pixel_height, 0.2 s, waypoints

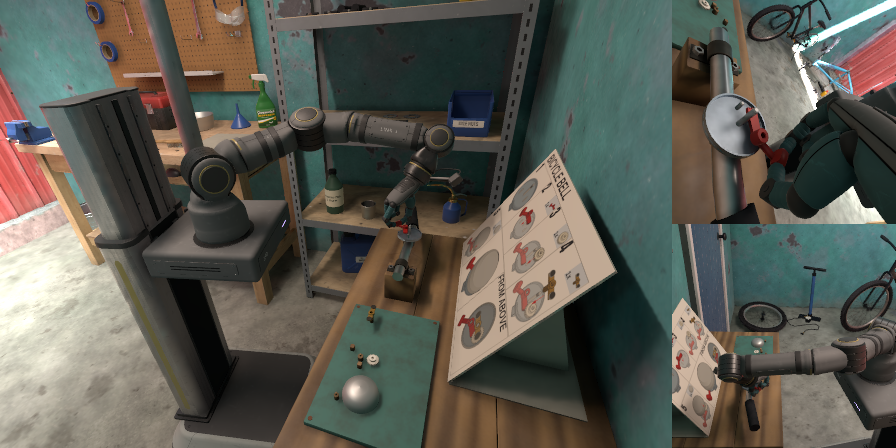R 116 421 696, -8 100 -2, -88 -8 -46, 5, tips 15 26 90, 15 50 92, 6 38 53. Base. Camera 506, -3 50 86, 100 7 0

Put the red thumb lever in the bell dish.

R396224088507500503495t500507497i502493496m500500499 B500500500
